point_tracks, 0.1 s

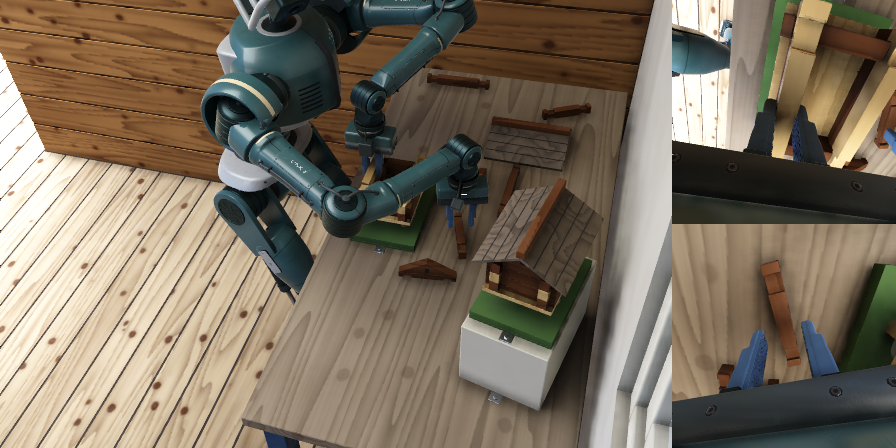R 288 -7 1797, 8 70 71, -100 5 7, 36. L 87 -128 1827, 8 70 71, 94 17 -28, 17. Base. Camera 1359, -8 -70 -71
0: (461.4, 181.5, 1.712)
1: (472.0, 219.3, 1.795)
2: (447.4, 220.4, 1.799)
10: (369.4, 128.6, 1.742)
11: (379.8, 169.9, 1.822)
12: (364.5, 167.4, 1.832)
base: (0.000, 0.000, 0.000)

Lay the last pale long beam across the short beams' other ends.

0: (460.0, 190.8, 1.732)
1: (471.2, 227.4, 1.815)
2: (446.8, 228.7, 1.820)
10: (371.3, 132.5, 1.751)
11: (377.7, 172.5, 1.835)
12: (369.4, 171.1, 1.840)
